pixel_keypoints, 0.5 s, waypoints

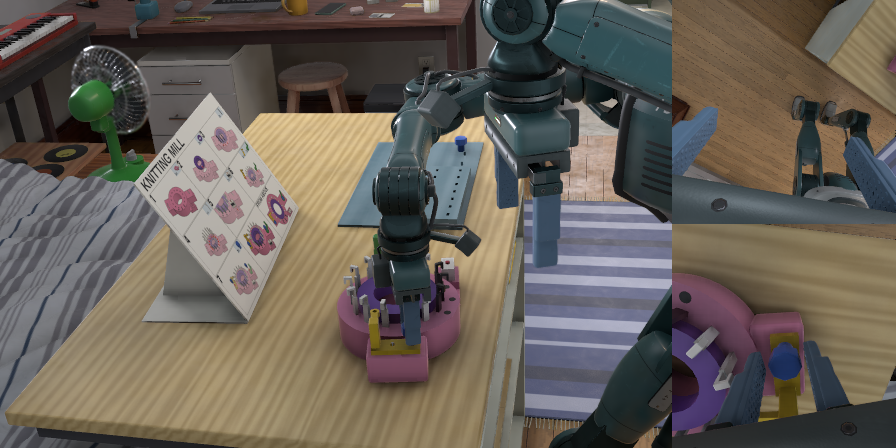R 103 142 1264, 9 88 46, 8 45 -89, 34. L 178 -1 862, 10 88 46, -11 -45 89, 110. Base. Camera 800, -10 -88 -46

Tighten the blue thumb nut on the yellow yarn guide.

R569538500557643494589659507 L685317500668453500708546500 B500500500
